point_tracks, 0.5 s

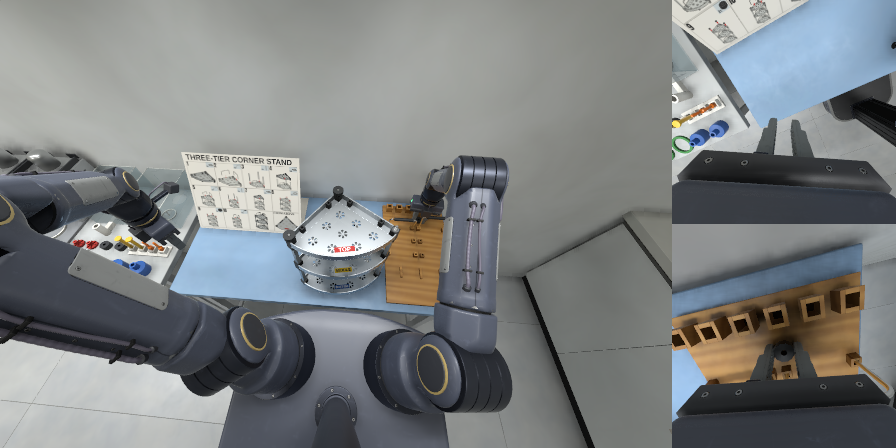R 339 -18 919, 0 55 83, 98 18 -12, 28. L -447 52 629, 0 55 84, 82 48 -31, 20. Base. Camera 785, 0 -55 -84
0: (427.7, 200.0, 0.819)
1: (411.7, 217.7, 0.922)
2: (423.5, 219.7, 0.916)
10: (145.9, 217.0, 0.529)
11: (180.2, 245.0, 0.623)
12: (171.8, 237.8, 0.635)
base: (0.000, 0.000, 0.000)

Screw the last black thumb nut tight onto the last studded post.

0: (436.5, 182.9, 0.732)
1: (421.5, 205.3, 0.832)
2: (427.0, 205.7, 0.831)
10: (145.9, 216.9, 0.529)
11: (180.2, 244.9, 0.623)
12: (171.8, 237.8, 0.636)
